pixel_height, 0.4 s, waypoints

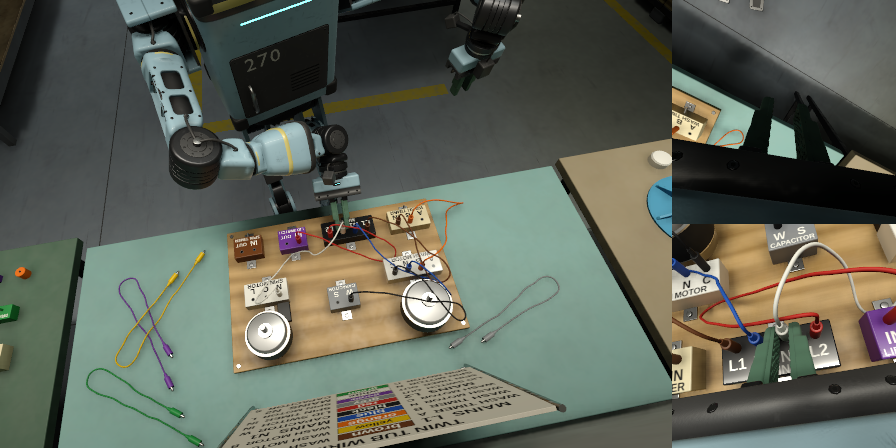R -25 853 462, 12 69 -71, -98 -1 -18, 12. L 269 682 740, -7 99 13, 89 1 46, 23. Base. Camera 916, -4 88 48, 100 5 0

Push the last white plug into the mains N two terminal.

R341225053500500500488 L460086234501500500499 B500500500
